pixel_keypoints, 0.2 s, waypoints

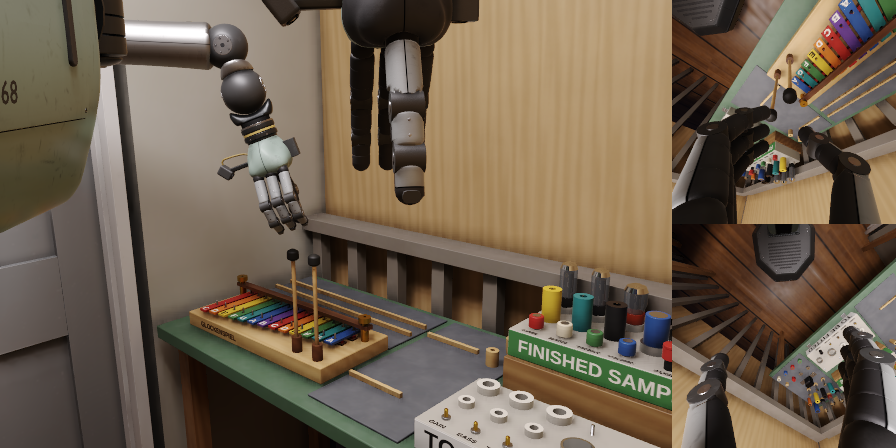R 46 -46 459, 2 97 23, -1 -23 97, 126, tips 0 -75 145, 23 74 147, 0 74 147, -23 74 147. L -76 -12 1079, 35 92 16, 16 -23 96, 33, tips 0 26 145, 23 -24 147, 0 -24 147, -23 -24 146. Base. Camera 531, -3 -97 -24

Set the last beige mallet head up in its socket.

R560157500573431500551391500 L437384491465476491458485491t500500500i500500500m500500500r500500500 B500500500
